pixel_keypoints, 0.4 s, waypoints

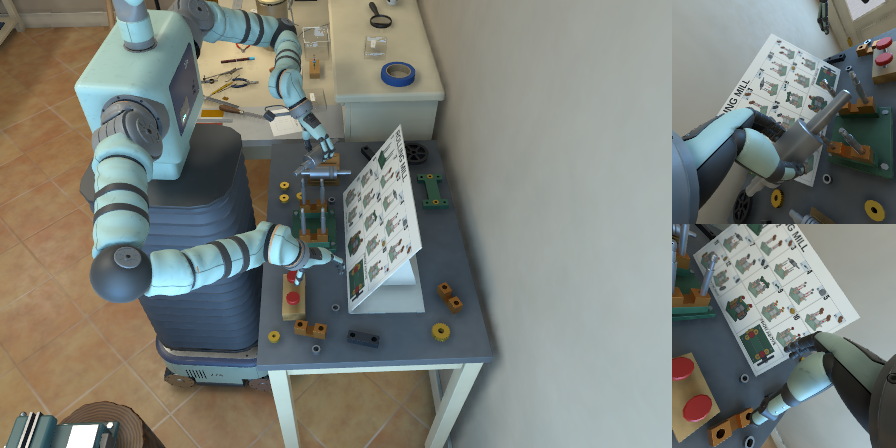R -40 116 1149, 0 66 75, 92 -29 25, 81, tips 13 -11 103, 18 89 104, 3 90 105. L -49 -187 1372, 5 70 71, -81 -40 44, 36, tips 12 -15 105, 17 -63 105, 3 -64 105. Base. Camera 1113, 0 -66 -75

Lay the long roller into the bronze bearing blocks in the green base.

R480526499461587500502566500t500500500i500500500m500500500 L473377449469430447484431463t503471491i500520495m500509498 B500500500
